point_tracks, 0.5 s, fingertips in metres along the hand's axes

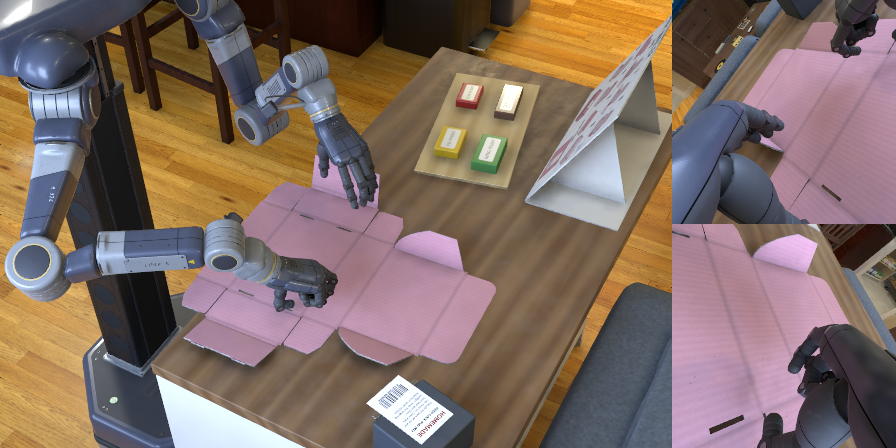R -51 145 1752, 13 73 67, 95 -29 12, 28, tips 19 17 108, 16 76 108, 6 44 73, -10 40 65, -22 39 59. L 9 -70 1854, 8 76 64, -54 -51 67, 96, tips 15 12 123, 21 -105 125, 4 -106 125, -13 -107 122, -27 -102 104. Base. Camera 1320, -4 -73 -68
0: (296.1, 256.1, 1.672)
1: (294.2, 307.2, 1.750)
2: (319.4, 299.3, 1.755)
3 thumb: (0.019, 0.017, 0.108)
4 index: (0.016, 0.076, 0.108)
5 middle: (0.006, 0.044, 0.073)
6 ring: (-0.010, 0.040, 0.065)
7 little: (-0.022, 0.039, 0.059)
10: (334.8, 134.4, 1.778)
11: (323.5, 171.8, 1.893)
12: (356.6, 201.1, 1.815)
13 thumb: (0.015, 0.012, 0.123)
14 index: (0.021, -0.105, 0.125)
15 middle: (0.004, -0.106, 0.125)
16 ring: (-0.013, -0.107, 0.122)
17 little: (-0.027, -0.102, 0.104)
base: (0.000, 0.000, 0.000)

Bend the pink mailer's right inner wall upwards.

0: (228.6, 288.8, 1.598)
1: (244.1, 339.3, 1.677)
2: (268.2, 323.8, 1.683)
3 thumb: (0.016, 0.016, 0.107)
4 index: (0.015, 0.077, 0.108)
5 middle: (0.006, 0.044, 0.075)
6 ring: (-0.010, 0.040, 0.066)
7 little: (-0.021, 0.039, 0.059)
10: (327.1, 199.4, 1.758)
11: (306.3, 237.2, 1.864)
12: (357.1, 258.3, 1.812)
14 index: (0.021, -0.106, 0.124)
15 middle: (0.004, -0.107, 0.125)
17 little: (-0.028, -0.104, 0.103)
